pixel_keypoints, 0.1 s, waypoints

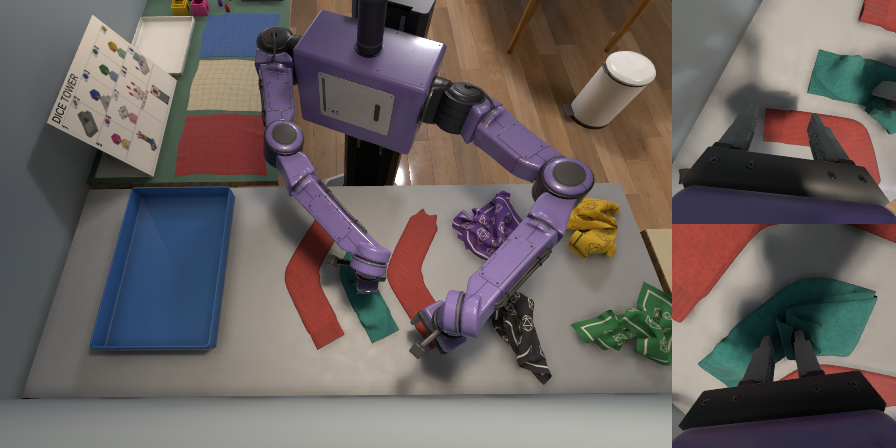R 79 161 968, 1 42 91, 5 -91 41, 30. L 213 264 840, -11 47 88, -45 -81 38, 70. Base. Camera 1757, -1 -42 -91

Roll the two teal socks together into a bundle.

R531566498528600498528573498 L608648500 B500500500
